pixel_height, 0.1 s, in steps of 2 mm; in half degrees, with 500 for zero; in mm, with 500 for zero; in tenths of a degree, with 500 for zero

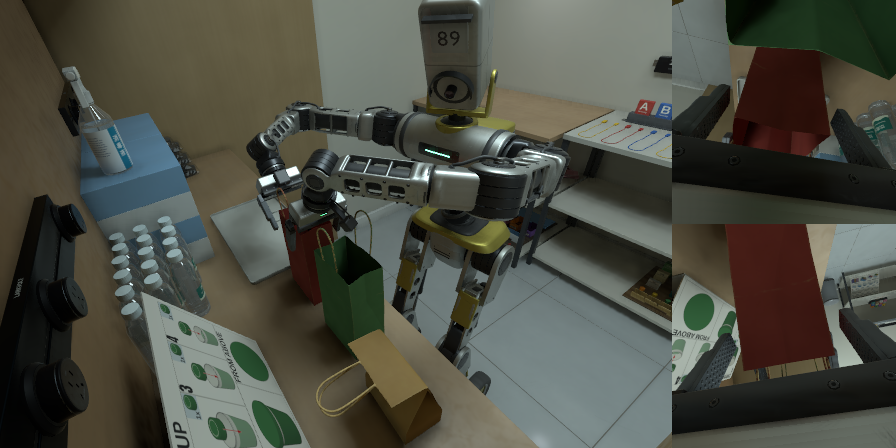R -142 472 718, 41 64 -65, 85 0 53, 110. L -91 470 631, -19 93 32, -85 0 -53, 107. Base. Camera 1574, -5 57 82, 100 9 0

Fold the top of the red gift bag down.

R297218548500500500473 L314237547500500501479 B500500500
